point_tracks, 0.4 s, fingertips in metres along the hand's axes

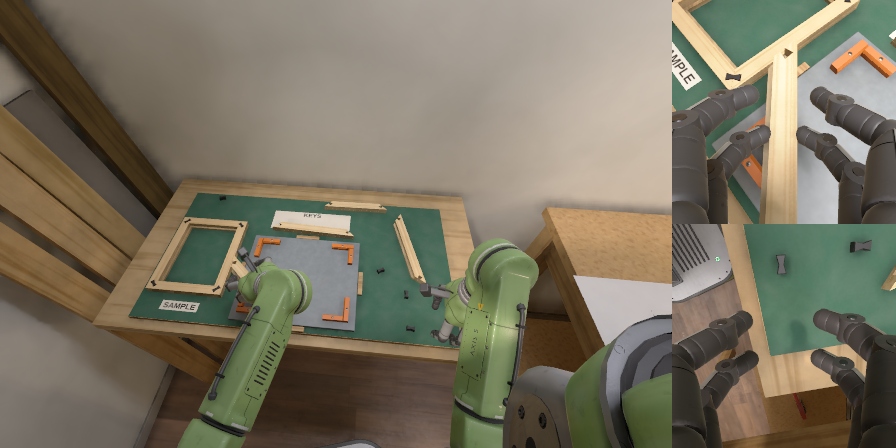R 239 214 678, -7 57 82, 21 -79 57, 46, tips 18 -31 147, 18 31 146, -18 31 146, -18 -30 146. L -215 133 756, -50 5 86, 73 -51 45, 39, tips 18 27 146, 18 -27 147, -18 -18 147, -18 18 147. Base. Head -10 49. Camera 761, 0 -65 -76
0: (465.4, 299.6, 0.580)
1: (442.8, 334.6, 0.659)
2: (443.1, 305.5, 0.697)
3 thumb: (0.018, -0.031, 0.147)
4 index: (0.018, 0.031, 0.146)
5 middle: (-0.018, 0.031, 0.146)
6 ring: (-0.018, -0.030, 0.146)
10: (262.1, 282.7, 0.652)
11: (257.7, 270.1, 0.769)
12: (237.3, 284.2, 0.743)
13 thumb: (0.018, 0.027, 0.146)
14 index: (0.018, -0.027, 0.147)
15 middle: (-0.018, -0.018, 0.147)
16 ring: (-0.018, 0.018, 0.147)
base: (0.000, 0.000, 0.000)
head: (-0.167, 0.861)

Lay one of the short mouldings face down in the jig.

0: (465.6, 299.7, 0.580)
1: (443.0, 334.6, 0.659)
2: (443.3, 305.5, 0.697)
6 ring: (-0.018, -0.031, 0.146)
10: (299.4, 281.7, 0.656)
11: (303.9, 266.3, 0.778)
12: (281.1, 273.4, 0.765)
14 index: (0.018, -0.028, 0.147)
15 middle: (-0.018, -0.006, 0.143)
16 ring: (-0.018, 0.006, 0.143)
